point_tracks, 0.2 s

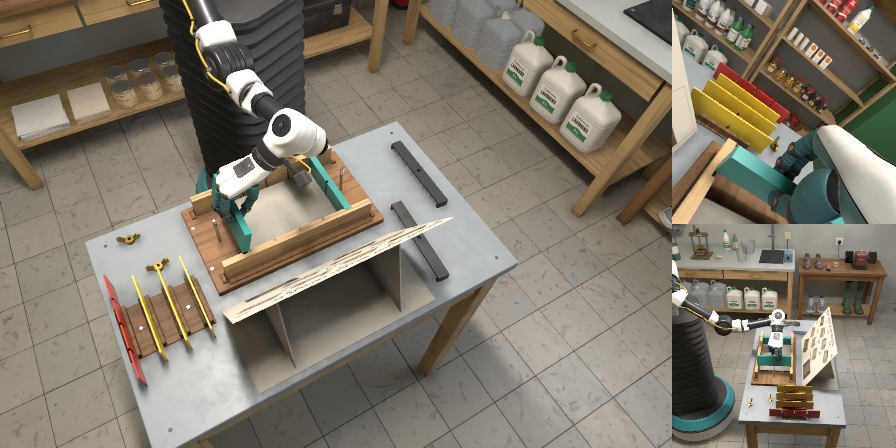R -212 -21 1024, -23 63 74, -86 22 -46, 10, tips 15 33 124, 24 57 125, 7 58 125, -10 43 55, -22 41 51. Base. Camera 970, 4 -56 -83
0: (238.8, 172.5, 0.935)
1: (240.5, 211.6, 1.031)
2: (227.0, 214.5, 1.017)
3: (0.015, 0.033, 0.124)
4: (0.024, 0.057, 0.125)
5: (0.007, 0.058, 0.125)
6: (-0.010, 0.043, 0.055)
7: (-0.022, 0.041, 0.051)
base: (0.000, 0.000, 0.000)

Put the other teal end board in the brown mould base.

0: (239.0, 173.2, 0.939)
1: (238.4, 212.0, 1.033)
2: (229.4, 214.1, 1.024)
3: (0.018, 0.054, 0.117)
4: (0.022, 0.046, 0.121)
5: (0.006, 0.047, 0.120)
6: (-0.010, 0.044, 0.055)
7: (-0.021, 0.041, 0.051)
